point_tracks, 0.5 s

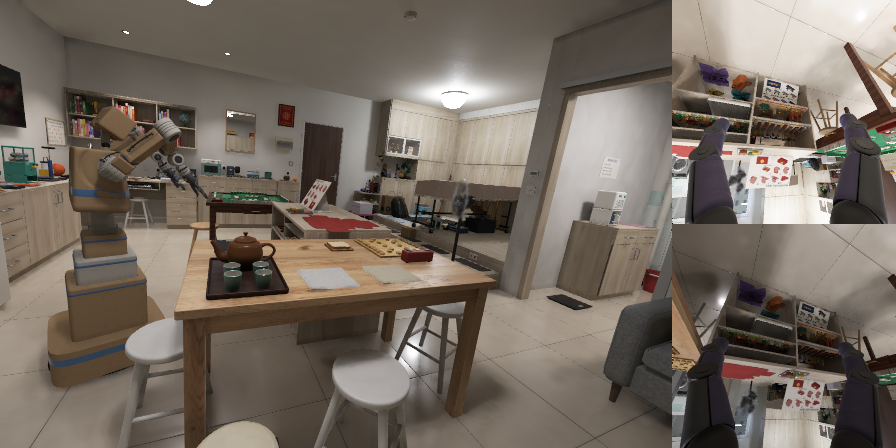R -802 -173 1668, 33 76 56, -70 -20 69, 126, tips 0 -74 146, 0 74 147. L -1081 -255 1943, 33 76 56, -70 -20 69, 126, tips 0 75 146, 0 -74 147. Base. Camera 386, 9 -98 -19
0: (187.8, 176.7, 1.601)
1: (205.0, 195.6, 1.618)
2: (196.0, 192.4, 1.718)
3: (0.000, -0.074, 0.146)
4: (0.000, 0.074, 0.147)
10: (167.9, 171.3, 1.877)
11: (176.1, 185.1, 1.994)
12: (182.7, 187.5, 1.893)
13: (0.000, 0.075, 0.146)
14: (0.000, -0.074, 0.147)
base: (0.000, 0.000, 0.000)

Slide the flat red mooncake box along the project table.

0: (187.6, 176.7, 1.600)
1: (204.8, 195.5, 1.617)
2: (195.8, 192.3, 1.717)
10: (167.7, 171.2, 1.875)
11: (175.9, 185.0, 1.992)
12: (182.5, 187.4, 1.891)
base: (0.066, 0.009, -0.096)
